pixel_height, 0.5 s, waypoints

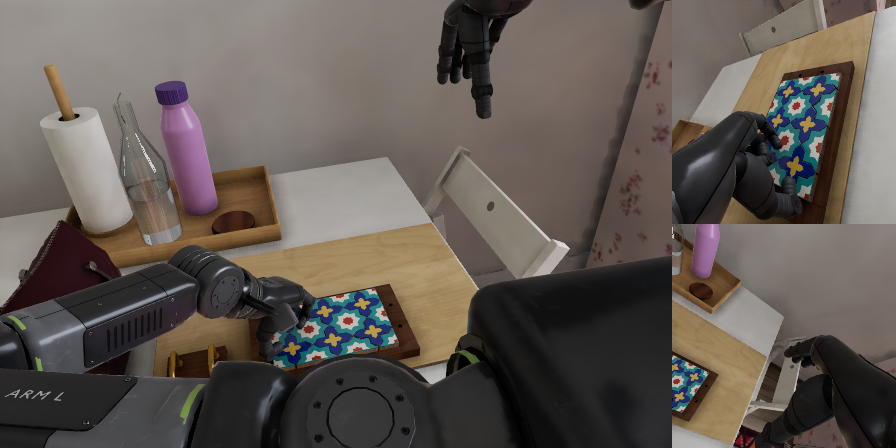R 139 212 570, 0 100 0, -15 0 99, 96, tips 15 -12 123, 21 106 124, 4 106 125, -13 107 122, -28 104 102. L -104 568 516, 1 100 1, -55 1 -84, 23, tips 16 -20 107, 17 -73 108, 6 -44 74, -10 -40 66, -22 -39 59. Base. Camera 621, -3 57 82, 100 6 0

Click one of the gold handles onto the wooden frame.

R463089409 L285333067498505502497t501497500i500503500m500500500r500499501l501500500
